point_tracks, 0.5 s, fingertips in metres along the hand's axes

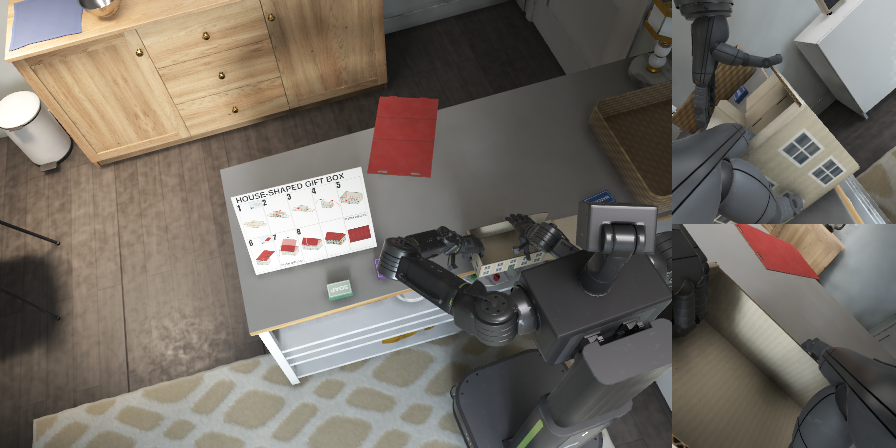R 581 55 1878, 12 53 84, -22 -81 54, 81, tips 12 -32 89, 23 120 81, 4 129 85, -15 122 81, -32 104 71. L 444 109 1911, 21 46 86, -94 34 5, 4, tips 13 -30 103, 19 -46 104, 3 -48 104, -10 -52 101, -23 -51 92. Base. Camera 2518, -12 -50 -86
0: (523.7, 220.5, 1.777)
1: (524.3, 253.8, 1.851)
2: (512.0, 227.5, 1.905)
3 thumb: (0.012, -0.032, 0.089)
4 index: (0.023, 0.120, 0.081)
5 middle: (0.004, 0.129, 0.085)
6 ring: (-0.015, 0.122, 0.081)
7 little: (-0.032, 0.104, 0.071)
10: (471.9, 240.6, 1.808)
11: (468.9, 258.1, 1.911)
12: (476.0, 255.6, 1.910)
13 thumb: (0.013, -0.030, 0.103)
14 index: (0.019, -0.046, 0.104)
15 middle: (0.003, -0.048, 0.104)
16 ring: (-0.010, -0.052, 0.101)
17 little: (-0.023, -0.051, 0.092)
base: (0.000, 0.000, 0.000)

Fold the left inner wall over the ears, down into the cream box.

0: (523.4, 221.3, 1.779)
1: (524.0, 254.4, 1.854)
2: (511.8, 228.1, 1.908)
3 thumb: (0.012, -0.031, 0.090)
4 index: (0.023, 0.117, 0.084)
5 middle: (0.004, 0.129, 0.084)
6 ring: (-0.015, 0.122, 0.082)
7 little: (-0.032, 0.105, 0.071)
10: (470.4, 238.9, 1.797)
11: (469.6, 255.9, 1.901)
12: (475.5, 253.7, 1.899)
13 thumb: (0.017, -0.061, 0.086)
14 index: (0.016, -0.030, 0.096)
15 middle: (0.004, -0.041, 0.100)
16 ring: (-0.010, -0.048, 0.101)
17 little: (-0.022, -0.048, 0.091)
